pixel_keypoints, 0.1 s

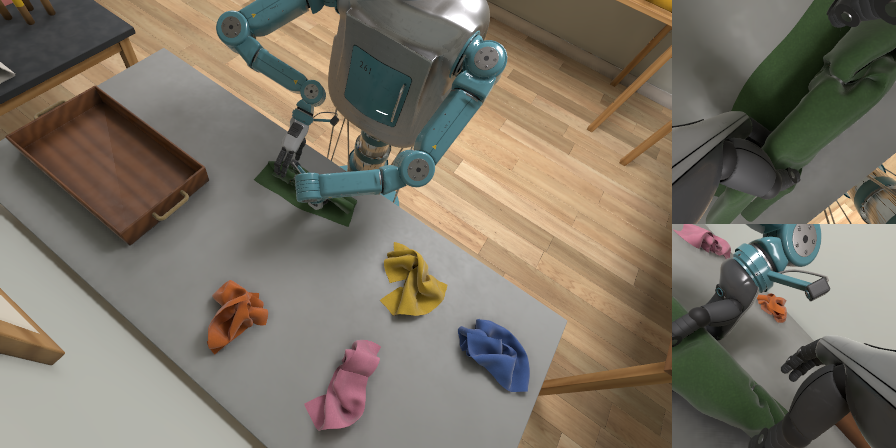R -143 -183 1128, -23 62 75, -44 62 -65, 80, tips 15 -1 125, 21 94 125, 4 94 126. L -20 -115 1157, 51 -44 74, 33 -69 -64, 0, tips 18 -44 123, 21 -59 124, 4 -50 126. Base. Camera 1792, 12 -47 -87

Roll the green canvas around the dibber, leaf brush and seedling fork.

R468373510469407509453433500t500500500i500500500m500500500 L472467500t499492497i500504499m501505498 B500500500
